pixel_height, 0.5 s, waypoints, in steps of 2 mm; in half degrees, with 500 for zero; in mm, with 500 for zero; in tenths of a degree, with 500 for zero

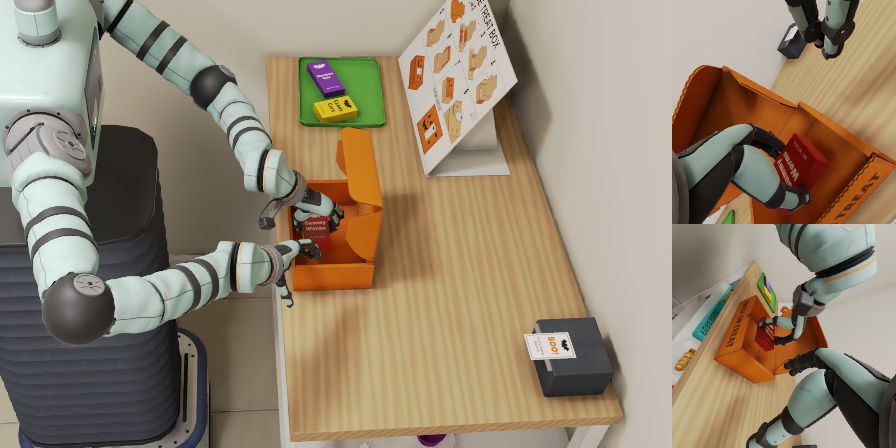R 11 1179 958, 43 90 4, 37 -22 90, 81, tips 12 -10 103, 18 89 104, 4 90 106. L 36 1227 1123, -2 98 21, -100 0 -8, 46, tips 13 -10 105, 18 -68 106, 3 -68 105. Base. Camera 2190, 4 73 68, 100 -6 0

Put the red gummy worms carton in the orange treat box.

R300278505t500500501i500500500m500500500 L325246453499500501485t500492499i500505500m500503499
